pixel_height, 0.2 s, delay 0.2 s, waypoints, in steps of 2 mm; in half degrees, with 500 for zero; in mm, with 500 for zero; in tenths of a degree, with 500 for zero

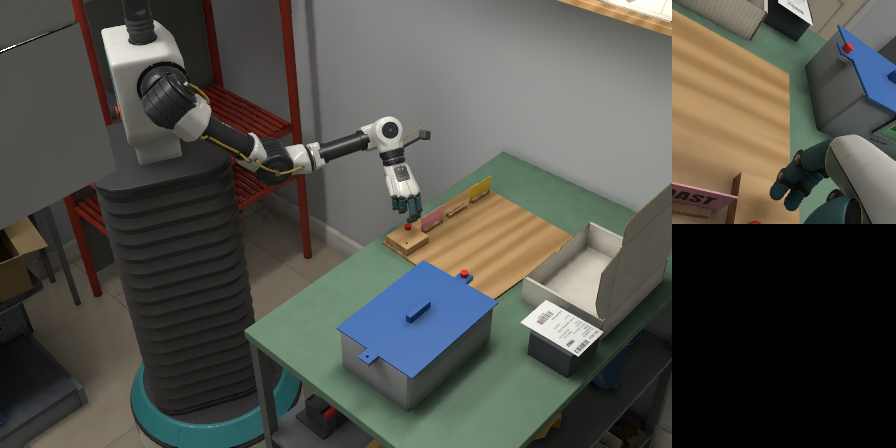R 126 1383 1758, 0 100 -1, 36 -1 -93, 31, tips 15 24 125, 24 70 125, 6 70 125, -10 40 66, -22 39 60. Base. Camera 2321, -3 63 78, 100 5 0

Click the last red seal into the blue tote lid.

R407215462500500500501t500499500m500500500r500500500l500500500 B501500500
